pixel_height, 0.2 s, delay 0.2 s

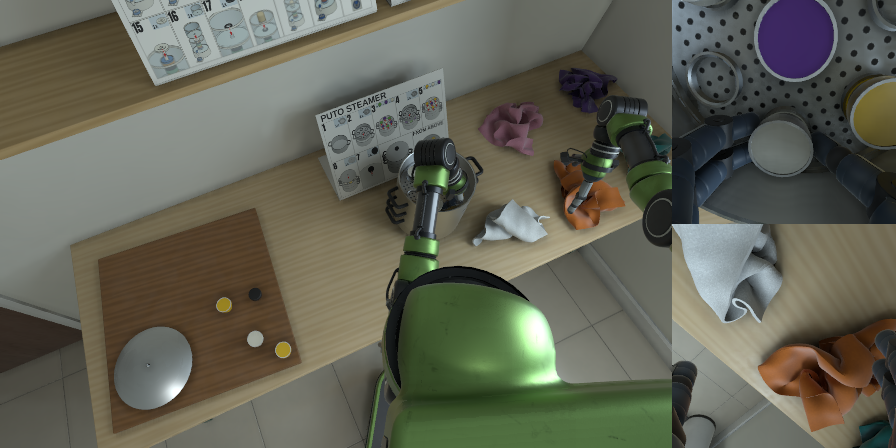R 614 951 564, 1 100 7, 21 -7 97, 126, tips 0 -75 146, 12 74 147, -12 74 147. L 235 964 518, -12 99 1, 99 12 -8, 34, tips 0 25 145, 12 -25 146, -12 -25 146. Base. Camera 1131, -4 90 43, 100 5 0

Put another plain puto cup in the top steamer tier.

R571184180 L435203167500500500507t500504500i500496500m500496500 B500500500
